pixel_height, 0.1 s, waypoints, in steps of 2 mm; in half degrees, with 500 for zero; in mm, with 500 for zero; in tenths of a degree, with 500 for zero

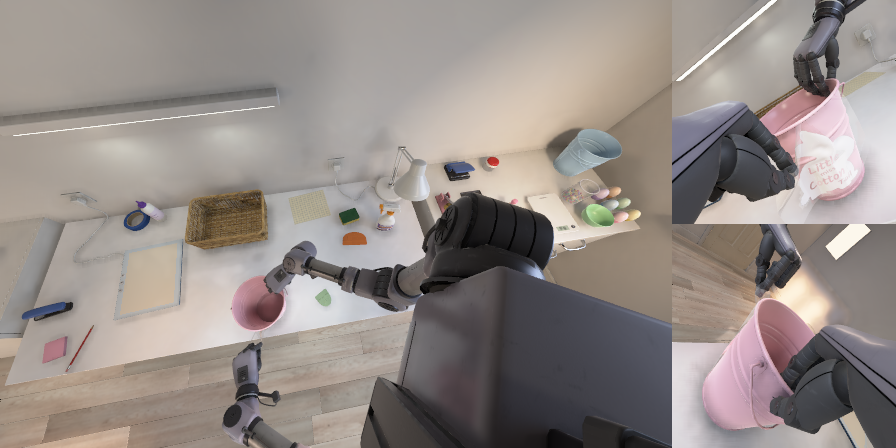R -223 906 147, -28 96 0, -67 -19 -72, 0, tips 15 39 124, 21 52 125, 5 52 125, -11 53 122, -31 61 109. L -276 911 -59, -6 90 44, 32 43 -85, 0, tips 12 -43 124, 21 -50 126, 5 -45 63, -12 -43 55, -28 -40 51. Base. Camera 1819, 0 91 42, 100 0 0

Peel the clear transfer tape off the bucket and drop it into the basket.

R278286457500501500501t504529486i498481490m500494496r500495498l500499500 L263348451501500500501t505481492i498520490m500500500r500500500l500500500 B500500500
